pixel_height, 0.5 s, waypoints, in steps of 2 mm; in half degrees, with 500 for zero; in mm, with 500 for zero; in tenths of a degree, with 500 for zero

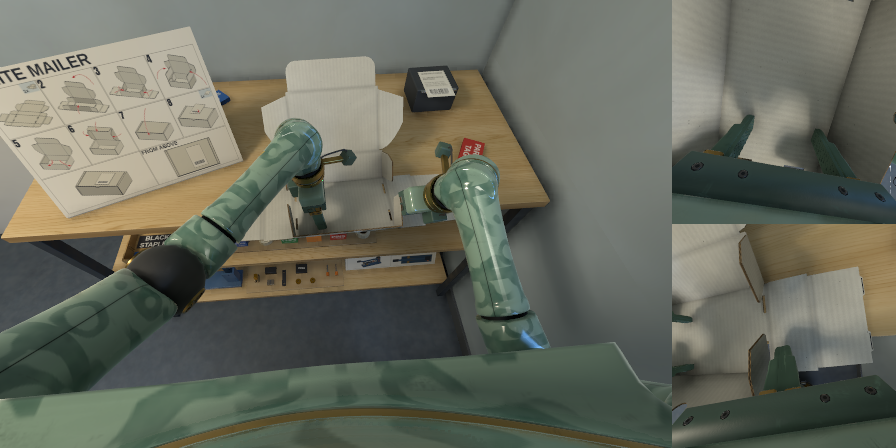R 162 544 369, -21 89 40, 97 13 22, 0. L -37 569 383, 14 99 2, 10 1 -100, 80. Base. Camera 1405, 0 86 51, 100 0 0

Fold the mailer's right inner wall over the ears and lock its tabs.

R435224432524518507501 L318212414500504500501
